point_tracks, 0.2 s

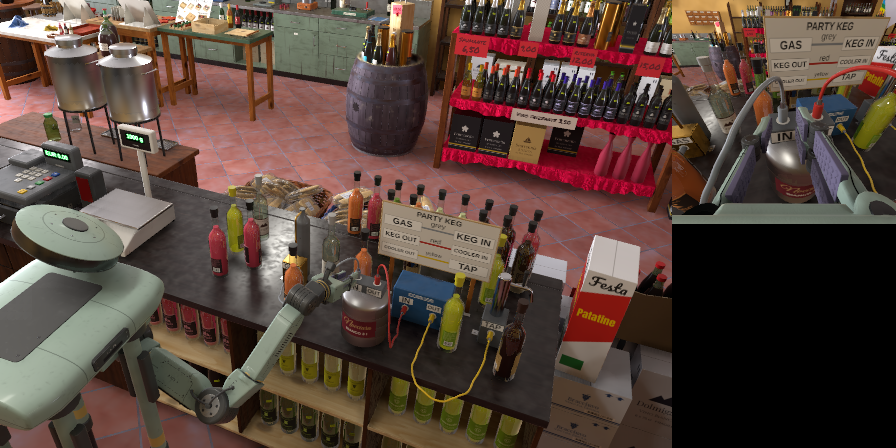R 35 168 1656, 52 -16 84, 83 33 -45, 30. Base. Camera 1306, 3 -84 -54
0: (325.8, 286.7, 1.555)
1: (339.5, 273.6, 1.667)
2: (352.9, 279.5, 1.645)
base: (0.000, 0.000, 0.000)

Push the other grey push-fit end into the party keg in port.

0: (319.4, 290.5, 1.513)
1: (328.5, 275.2, 1.634)
2: (353.1, 286.2, 1.594)
